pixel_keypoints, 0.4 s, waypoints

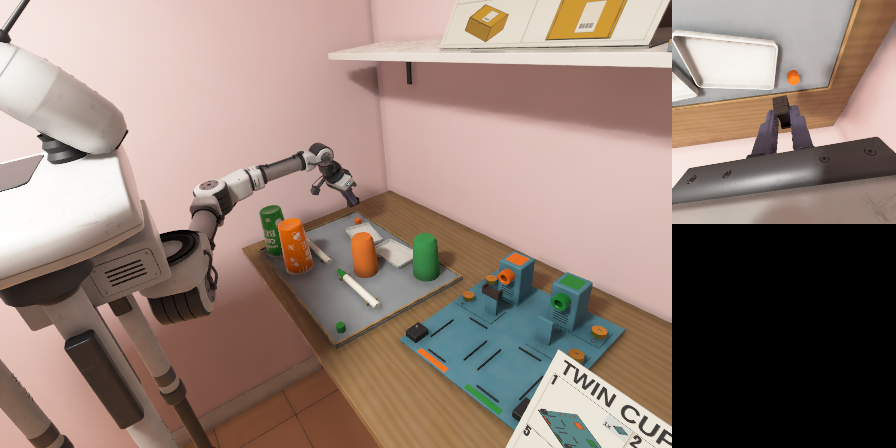R 56 -86 1354, 46 59 66, -61 -32 72, 17. Base. Camera 1508, -15 -87 -48

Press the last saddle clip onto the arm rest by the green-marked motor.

R527425394544471391541468385 B500500500
